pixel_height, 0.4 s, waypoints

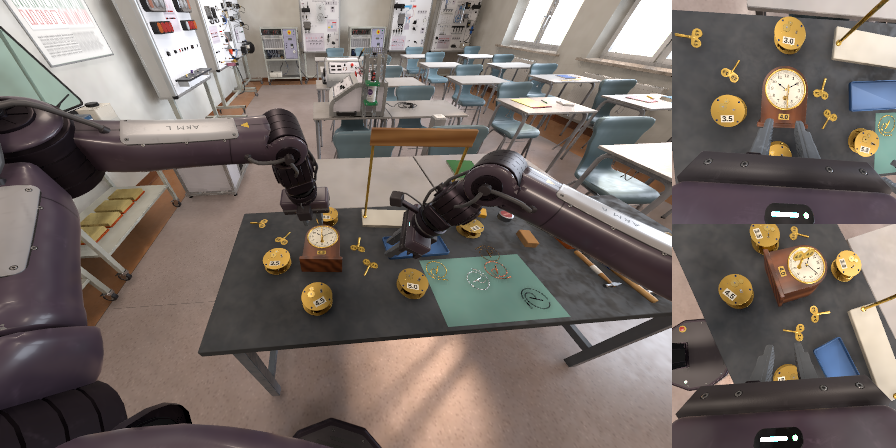R 142 437 380, -38 89 27, 28 -17 95, 28. L -64 419 461, 10 95 31, 100 -9 -3, 30. Base. Camera 629, 0 68 73, 100 0 0

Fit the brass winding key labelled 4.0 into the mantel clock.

done
